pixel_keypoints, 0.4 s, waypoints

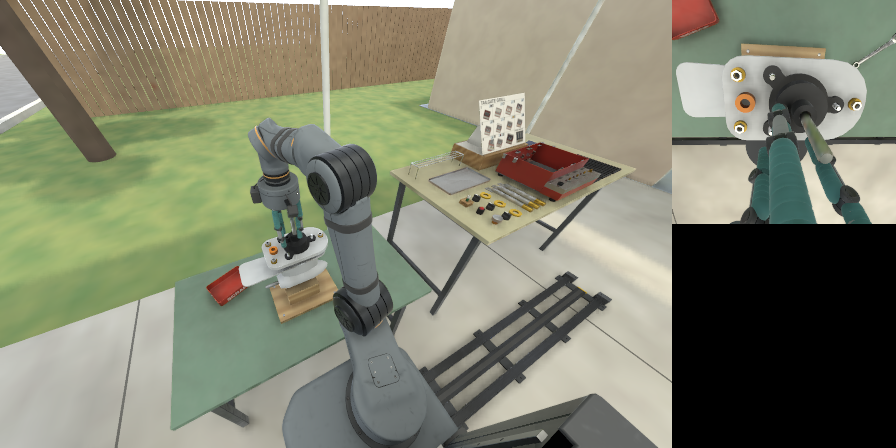R -147 36 694, -1 74 67, 31 -64 70, 52. Base. Camera 863, 0 -74 -67

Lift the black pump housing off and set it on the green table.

R453467548457521546459501537 B500500500
